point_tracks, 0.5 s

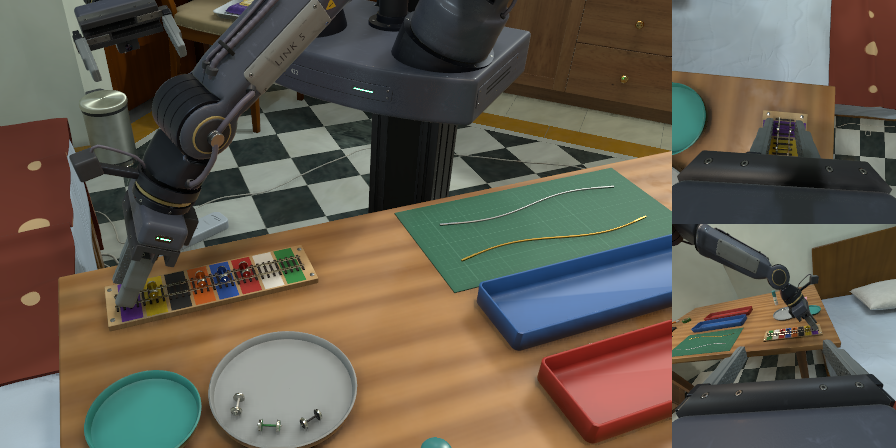R -275 -230 885, 45 73 -52, -89 35 -28, 110. L -243 71 736, -44 81 38, -35 -55 76, 30. Camera 523, 0 -81 -59
0: (114.0, 9.6, 0.947)
1: (181.9, 44.6, 0.903)
2: (90.3, 70.8, 0.867)
10: (159.8, 198.8, 0.690)
11: (122.8, 271.0, 0.755)
12: (126.9, 298.2, 0.717)

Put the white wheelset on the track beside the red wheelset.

0: (113.9, 9.5, 0.947)
1: (181.9, 44.5, 0.903)
2: (90.2, 70.7, 0.867)
10: (194.1, 202.5, 0.637)
11: (147.0, 274.3, 0.704)
12: (148.1, 305.0, 0.665)
